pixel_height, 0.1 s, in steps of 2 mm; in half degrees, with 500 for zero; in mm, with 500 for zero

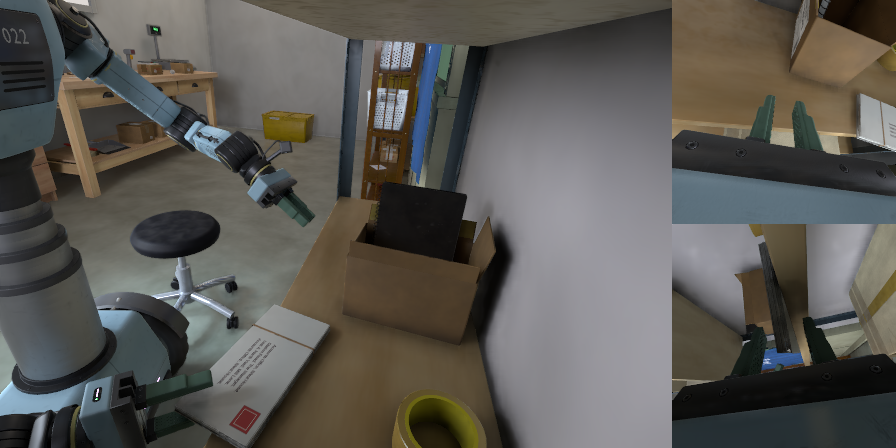R -149 408 299, 91 0 42, 0 100 1, 46. L -47 318 666, 76 57 -31, -32 -9 -94, 23. Camera 1041, 3 44 90, 100 -6 0

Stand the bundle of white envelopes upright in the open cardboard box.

R207393317500500500500 L305217361
